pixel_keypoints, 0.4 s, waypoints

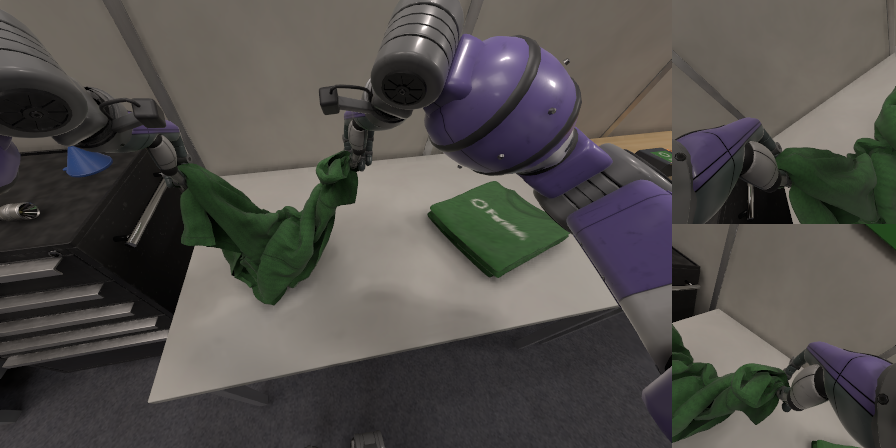R 37 -113 422, -2 63 78, -18 -77 61, 0, tips 18 52 121, 22 70 125, 5 39 121, -12 53 122. L -258 -74 388, -1 63 78, 17 77 -61, 0, tips 15 -38 126, 22 -50 126, 4 -49 126, -12 -47 122. Base. Head -10 48. Camera 1368, 0 -67 -74

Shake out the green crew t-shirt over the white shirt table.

R559219354544355404540345403t502522486i499482495m501499500r500501500 L245237305315385373319372373t505461480i497522489m501512493r500500500 B500500500 E499500
